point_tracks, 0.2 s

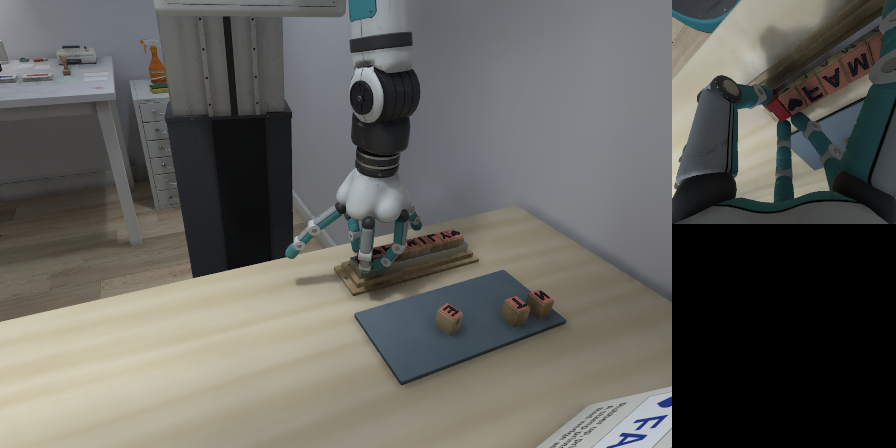R 49 52 672, -4 85 52, 41 49 -77, 28, tips 0 -34 146, 111 -36 130, 10 14 147, -10 13 147, -111 -36 130. Camera 441, 4 -85 -52
0: (373.7, 186.9, 0.610)
1: (359.7, 247.9, 0.691)
2: (374.4, 265.1, 0.654)
3: (0.000, -0.034, 0.146)
4: (0.111, -0.036, 0.130)
5: (0.010, 0.014, 0.147)
6: (-0.010, 0.013, 0.147)
7: (-0.111, -0.036, 0.130)

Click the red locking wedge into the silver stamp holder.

0: (373.7, 186.9, 0.609)
1: (358.9, 247.1, 0.693)
2: (375.2, 266.1, 0.652)
4: (0.112, -0.036, 0.129)
5: (0.012, 0.017, 0.147)
6: (-0.012, 0.016, 0.147)
7: (-0.112, -0.036, 0.129)
